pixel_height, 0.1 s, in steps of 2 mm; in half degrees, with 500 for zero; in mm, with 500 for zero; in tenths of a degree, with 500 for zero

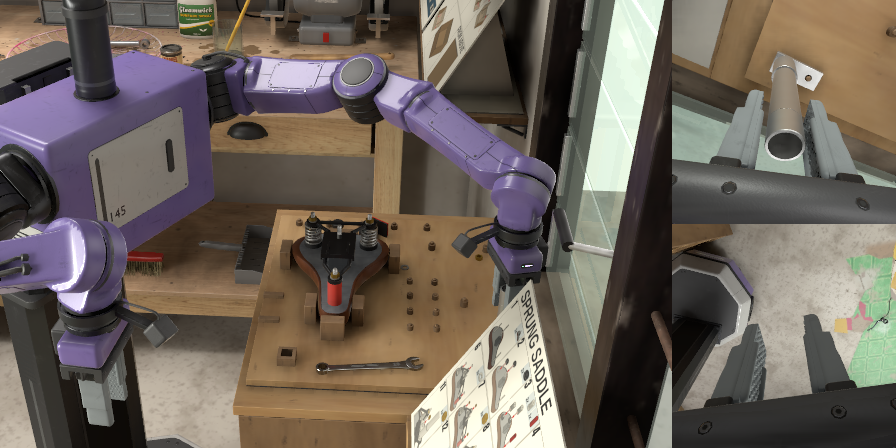R -265 756 810, 0 100 0, -17 0 -99, 34. L 266 845 1120, 0 100 0, -19 0 98, 35. Base. Camera 1793, 0 53 85, 100 -1 0

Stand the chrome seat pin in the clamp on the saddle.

R106401519 L506305474500500500479 B500500500
